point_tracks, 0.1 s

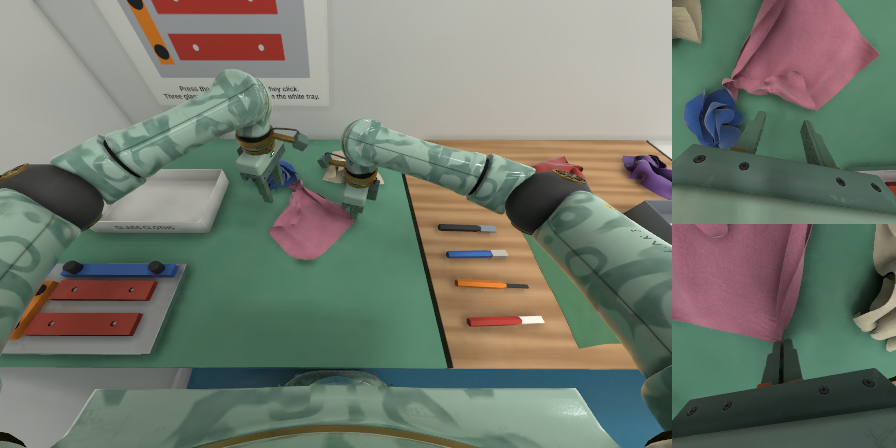R 48 -29 577, -1 57 82, 27 -79 56, 2. L -151 -84 539, 0 58 82, -27 79 -55, 50. Base. Head 0 55. Camera 1291, 0 -57 -82
0: (358.2, 177.4, 0.479)
1: (352.6, 215.2, 0.571)
2: (354.5, 208.6, 0.584)
10: (258.2, 145.1, 0.441)
11: (266.0, 198.5, 0.520)
12: (278.3, 178.2, 0.558)
base: (0.000, 0.000, 0.000)
head: (-0.001, 0.960)

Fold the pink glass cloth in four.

0: (363.9, 181.1, 0.471)
1: (356.8, 219.0, 0.562)
2: (359.5, 211.8, 0.576)
10: (261.2, 140.9, 0.447)
11: (267.4, 193.9, 0.527)
12: (281.4, 174.5, 0.564)
head: (-0.004, 0.961)
